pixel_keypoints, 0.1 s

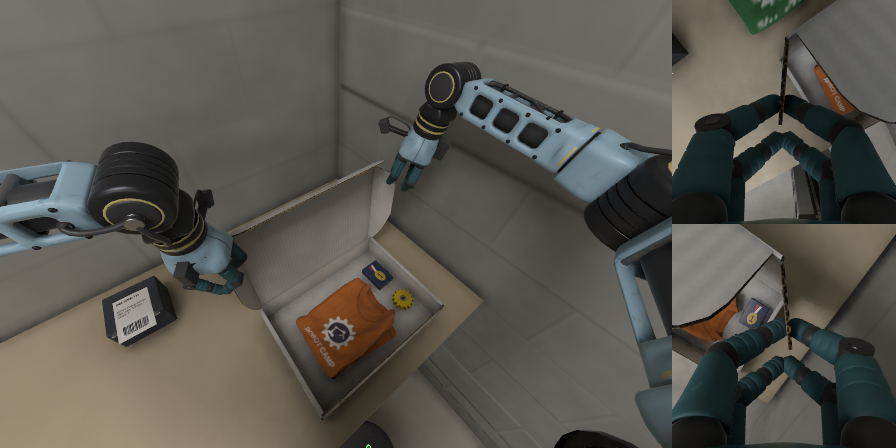R 143 -97 602, -23 60 77, 32 -70 64, 0, tips 19 -3 130, 19 10 131, -19 4 130, -19 -5 130. L -184 90 435, 3 56 83, 100 -7 1, 0, tips 18 4 130, 19 -9 131, -19 -6 130, -19 4 131. Base. Head -3 49. Camera 676, 0 -66 -75

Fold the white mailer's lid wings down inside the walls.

R588385475558448489561440487t500522486i500465476m500469476r500531477 L371534496405578508393582501t500478485i500535475m500532476r500467474 B500500500 E500500
